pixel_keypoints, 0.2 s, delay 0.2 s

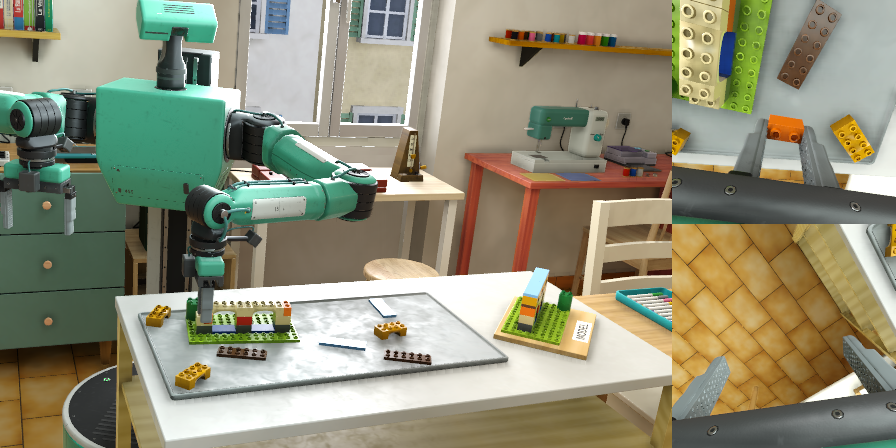R -574 2 1563, -9 95 29, 99 11 -6, 110. L -251 168 1547, -9 95 29, 29 30 -91, 31. Base. Camera 1514, 9 -95 -29

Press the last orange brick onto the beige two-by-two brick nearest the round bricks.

R203409500 L363515544362606547360595540 B500500500
